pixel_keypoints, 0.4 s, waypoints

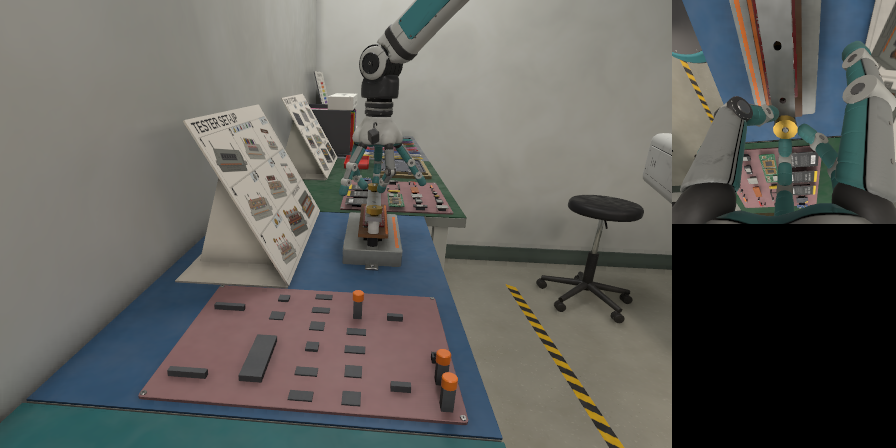R 87 -88 941, -2 95 32, -43 -29 85, 34, tips 0 -24 145, 94 -31 143, 17 19 146, -14 21 145, -102 -33 138. Camera 322, 2 -95 -32

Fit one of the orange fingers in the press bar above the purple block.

R541348494545435491531426498t500497502i517494488m499502501r498501501l490497491
